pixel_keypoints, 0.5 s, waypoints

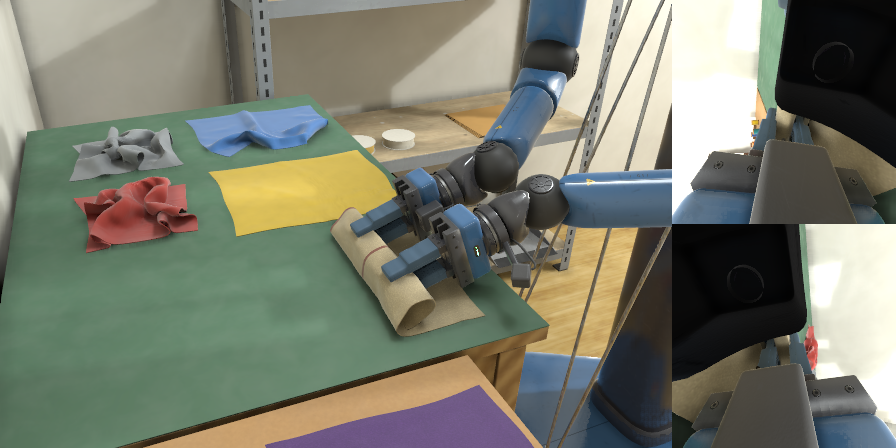R 41 16 920, -88 46 -10, -32 -76 -57, 18. L 80 73 820, -88 46 -11, 33 76 57, 23. Base. Camera 1312, -2 -86 -50

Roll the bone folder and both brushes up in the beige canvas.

R597452495528516490523491494 L639510494563585490557555493 B500500500
